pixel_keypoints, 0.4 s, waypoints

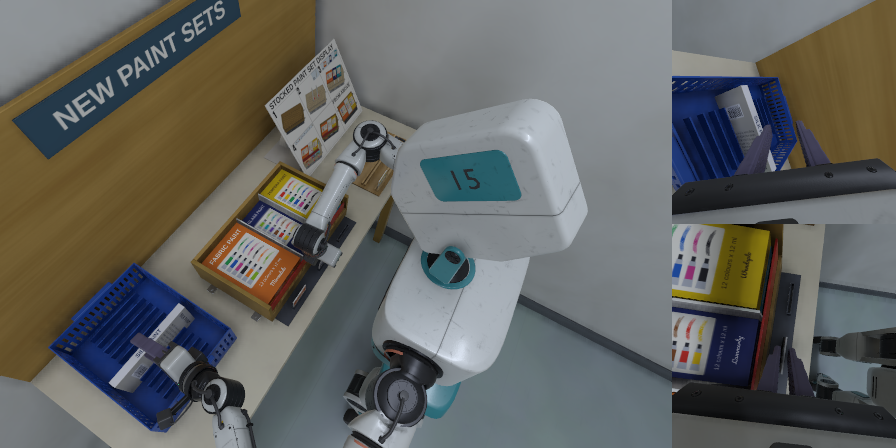R -34 98 1123, 12 24 96, 86 46 -22, 14. L -424 273 820, -83 -18 52, -22 -76 -61, 45. Base. Camera 1057, 5 -52 -85

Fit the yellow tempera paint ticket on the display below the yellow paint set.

R492508483491517486504527484 L343712500 B500500500
